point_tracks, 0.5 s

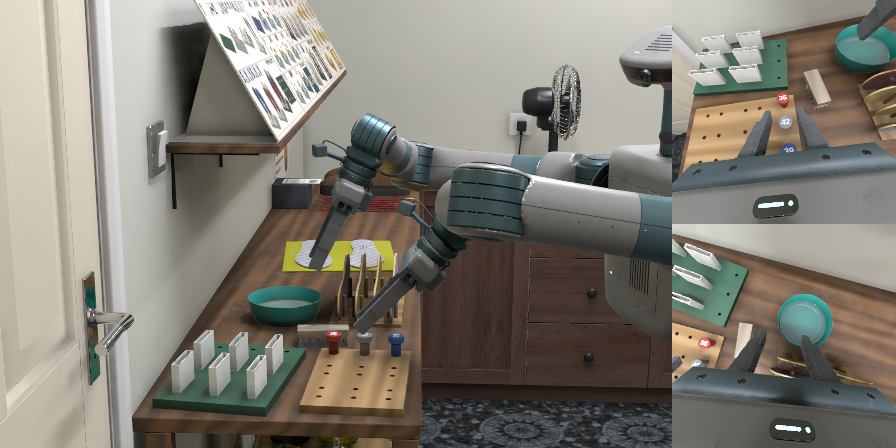R -37 66 1957, -42 89 19, -2 -22 98, 64. L 49 168 1781, -67 70 24, 12 -22 97, 46. Base. Camera 1446, -1 -98 -22
0: (342.0, 201.3, 1.934)
1: (315.9, 262.9, 1.916)
2: (316.0, 251.7, 1.998)
10: (410.6, 271.7, 1.753)
11: (364.8, 313.5, 1.813)
12: (361.5, 325.1, 1.749)
base: (0.000, 0.000, 0.000)

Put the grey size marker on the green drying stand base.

0: (342.0, 201.4, 1.934)
1: (315.9, 263.0, 1.916)
2: (315.9, 251.8, 1.998)
10: (410.9, 290.4, 1.761)
11: (365.4, 331.3, 1.822)
12: (362.1, 343.5, 1.758)
